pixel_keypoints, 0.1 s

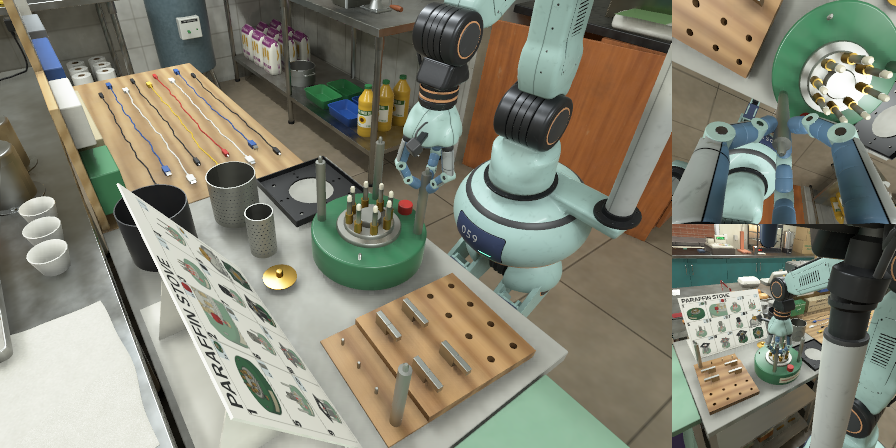R 158 -75 772, 1 77 64, -52 -55 66, 12, tips 0 -16 145, 12 6 144, -11 6 144. Base. Camera 627, 0 -77 -64

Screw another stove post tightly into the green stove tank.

R597343499589440504586431496t500510495i487492492m513492492 B500500500
